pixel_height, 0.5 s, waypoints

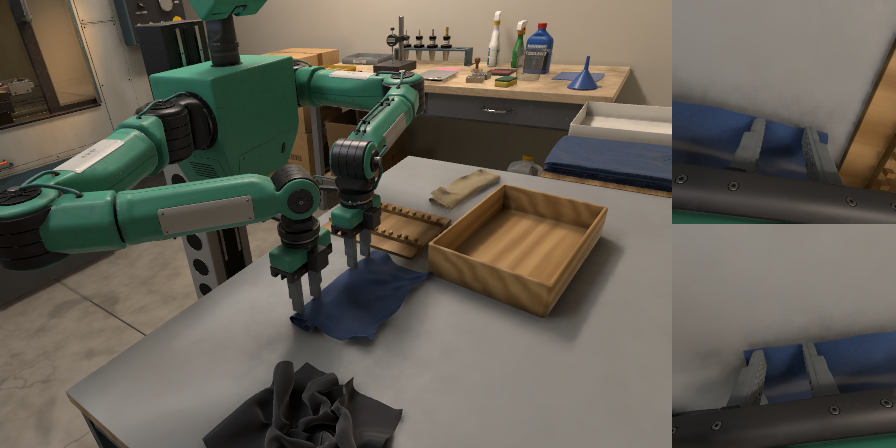R -82 485 622, 0 100 0, 57 0 82, 38. L 17 485 752, 0 100 -1, 57 1 82, 39. Base. Camera 514, -3 48 88, 100 6 0

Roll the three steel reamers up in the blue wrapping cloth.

R305290045499500500500 L357248045499500499501 B500500500
